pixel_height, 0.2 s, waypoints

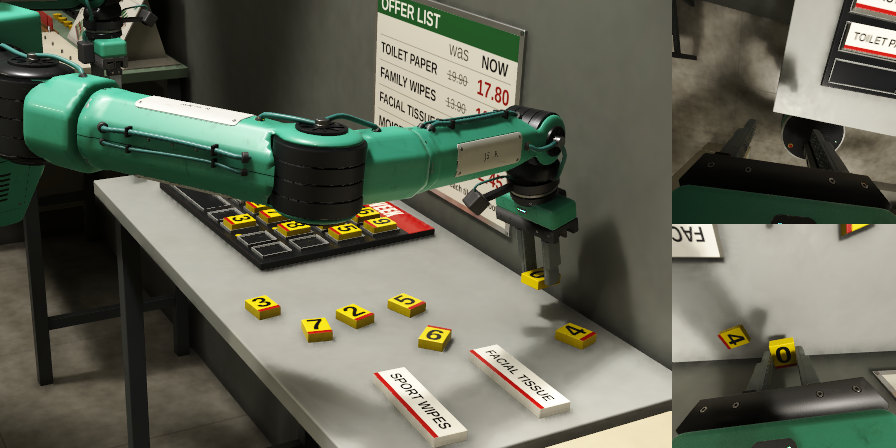R 295 625 1428, 17 98 13, -58 -1 81, 33. L -403 543 1964, 0 100 -1, 49 -1 -87, 80. Base. Camera 695, 1 37 93, 100 -2 0

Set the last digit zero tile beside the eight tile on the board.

R513254082500462500491 L107101152
